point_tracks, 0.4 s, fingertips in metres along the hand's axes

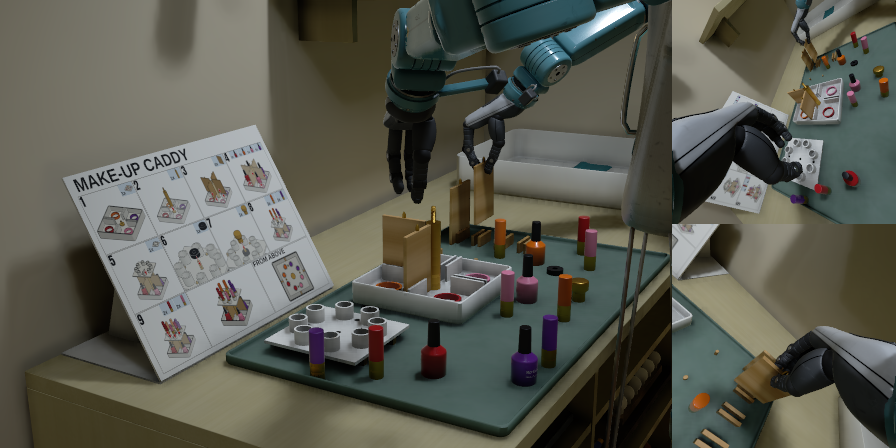R 270 -106 1764, 2 96 29, -85 -13 50, 1, tips 15 38 124, 24 55 126, 6 54 126. L 95 -47 1218, 2 96 29, 21 28 -94, 35, tips 15 -22 124, 24 -72 125, 6 -72 125. Base. Camera 562, -2 -96 -28
0: (484.2, 99.9, 1.729)
1: (488.0, 165.6, 1.758)
2: (477.2, 164.4, 1.769)
3 thumb: (0.015, 0.038, 0.124)
4 index: (0.024, 0.055, 0.126)
5 middle: (0.006, 0.054, 0.126)
10: (410.1, 91.5, 1.184)
11: (416.5, 191.4, 1.193)
12: (404.1, 180.9, 1.244)
13 thumb: (0.015, -0.022, 0.124)
14 index: (0.024, -0.072, 0.125)
15 middle: (0.006, -0.072, 0.125)
base: (0.000, 0.000, 0.000)

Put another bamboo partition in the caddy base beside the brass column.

0: (496.8, 87.6, 1.635)
1: (499.9, 156.8, 1.669)
2: (488.2, 156.5, 1.671)
3 thumb: (0.016, 0.052, 0.120)
4 index: (0.023, 0.049, 0.123)
5 middle: (0.006, 0.047, 0.123)
10: (410.2, 91.5, 1.184)
11: (416.6, 191.4, 1.192)
12: (404.1, 180.9, 1.244)
15 middle: (0.006, -0.071, 0.125)
